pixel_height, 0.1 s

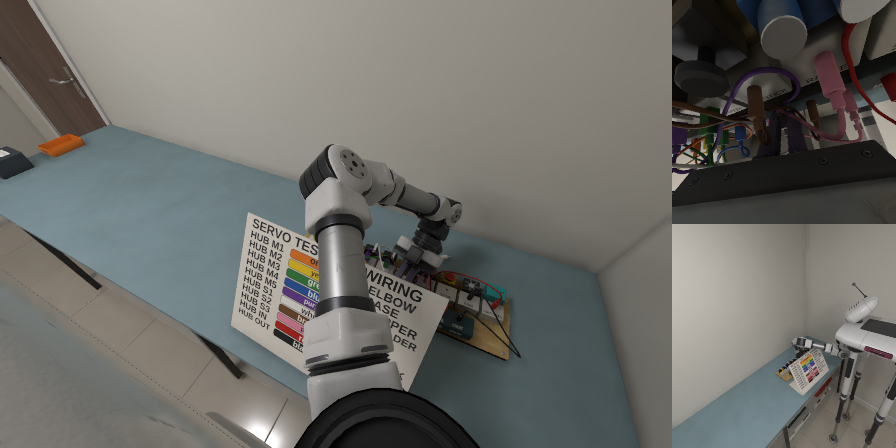R 159 591 360, -49 69 -54, 74 -1 -68, 10. Base. Camera 644, 0 71 71, 100 0 0

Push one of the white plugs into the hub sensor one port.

R397286051500500499515 B500500500
